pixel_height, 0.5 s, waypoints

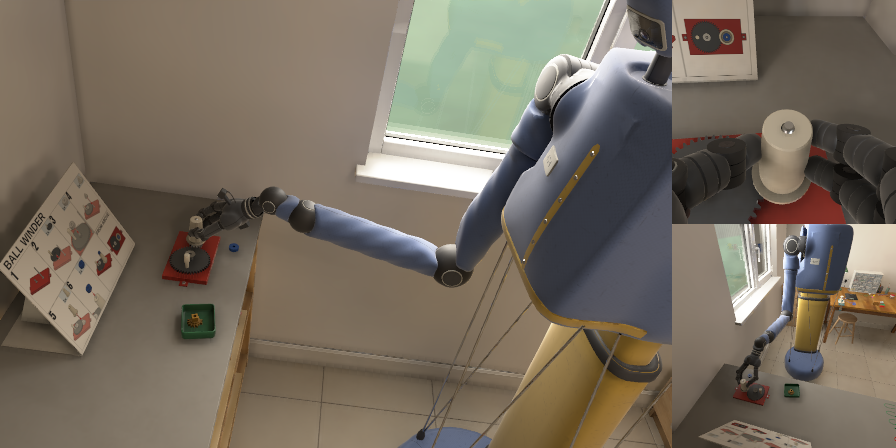R -236 1145 1397, -79 59 17, 21 -1 98, 29, tips 0 -26 176, 15 24 178, -15 27 178. Base. Camera 1237, 9 61 79, 99 -14 0

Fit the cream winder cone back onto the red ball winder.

R198228081500500500487t500502500i500499500m500499500 B500500500
